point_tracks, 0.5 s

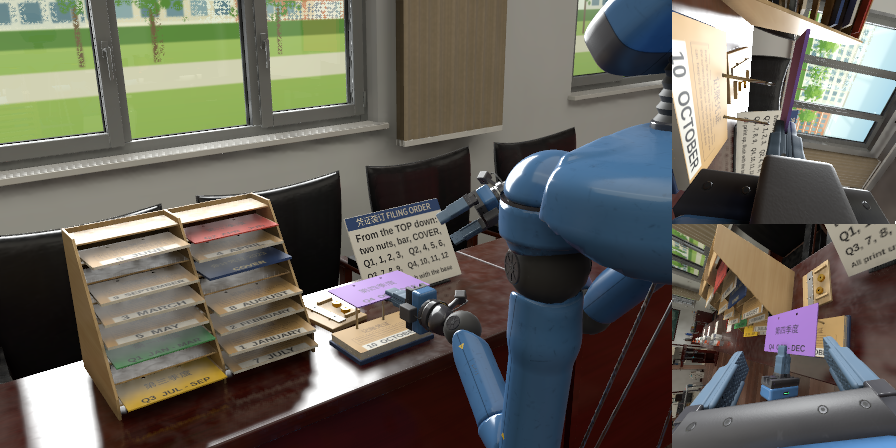R 266 9 1545, -84 52 17, 44 47 77, 94. L 130 162 1509, -56 -23 80, -3 -96 -29, 2. Base. Camera 1509, -3 -95 -30
0: (494.4, 200.2, 1.525)
1: (441.4, 215.3, 1.501)
2: (456.4, 238.1, 1.589)
10: (427.2, 311.4, 1.414)
11: (391.9, 289.4, 1.506)
12: (392.0, 298.3, 1.513)
base: (0.000, 0.000, 0.000)

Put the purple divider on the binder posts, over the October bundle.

0: (494.3, 200.2, 1.525)
1: (441.3, 215.4, 1.501)
2: (456.4, 238.1, 1.588)
10: (428.6, 316.0, 1.419)
11: (393.5, 294.2, 1.512)
12: (393.5, 302.4, 1.518)
